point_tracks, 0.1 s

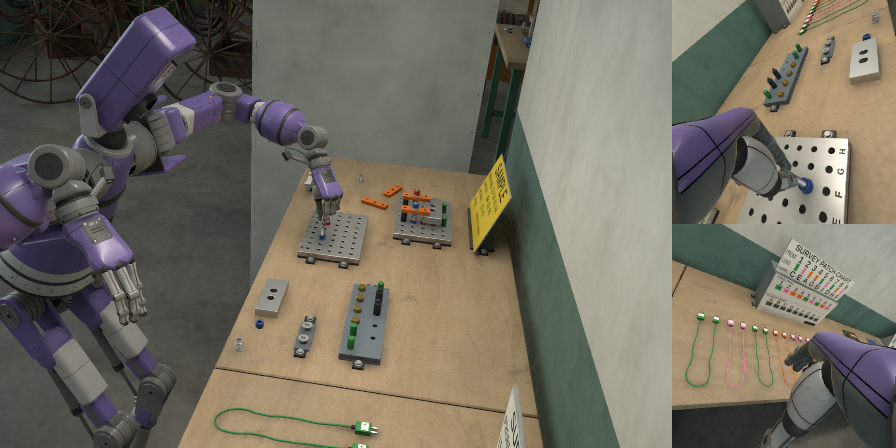R -352 115 1059, -7 87 48, 76 36 -55, 96, tips 15 -12 123, 21 106 124, 4 106 125, -13 107 122. L -35 -16 1822, -7 87 49, -52 -45 72, 0, tips 16 -38 124, 16 -56 126, 7 -45 63, -10 -43 56. Base. Camera 954, 7 -87 -48
0: (108.7, 230.1, 1.001)
1: (96.1, 280.0, 1.091)
2: (137.6, 310.3, 1.027)
3: (0.015, -0.012, 0.123)
4: (0.021, 0.106, 0.124)
5: (0.004, 0.106, 0.125)
6: (-0.013, 0.107, 0.122)
10: (325.1, 178.1, 1.763)
11: (320.5, 215.5, 1.829)
12: (324.2, 218.8, 1.815)
13: (0.016, -0.038, 0.124)
14: (0.016, -0.056, 0.126)
15: (0.007, -0.045, 0.063)
16: (-0.010, -0.043, 0.056)
base: (0.000, 0.000, 0.000)

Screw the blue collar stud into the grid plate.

0: (109.3, 230.0, 1.001)
1: (96.6, 280.0, 1.091)
2: (138.1, 310.3, 1.028)
10: (325.7, 178.1, 1.765)
11: (322.5, 215.5, 1.832)
12: (323.3, 219.0, 1.815)
13: (0.017, -0.054, 0.119)
14: (0.019, -0.040, 0.119)
